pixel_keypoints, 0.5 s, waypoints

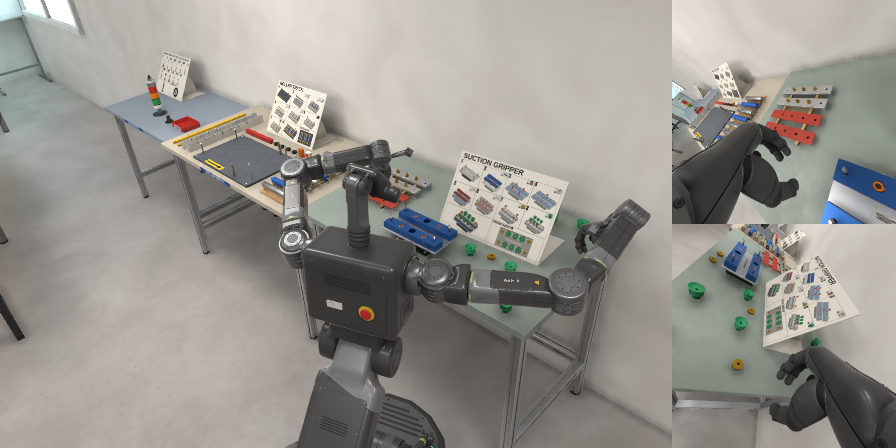R 771 91 1637, 10 83 55, -31 -50 81, 34, tips 14 22 125, 24 71 126, 6 71 125, -10 40 66, -22 39 59. L 191 -147 2040, 15 82 56, 5 56 -83, 33, tips 15 -23 124, 23 -71 125, 6 -71 125, -10 -40 66, -22 -39 59. Base. Camera 2066, -11 -83 -55

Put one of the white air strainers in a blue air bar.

R756494501754548503744537498t500501500m500499500r500500500l500500500 L546399501550447498548435503t500501500i500500500m500500500r500500500l500500500 B610465518
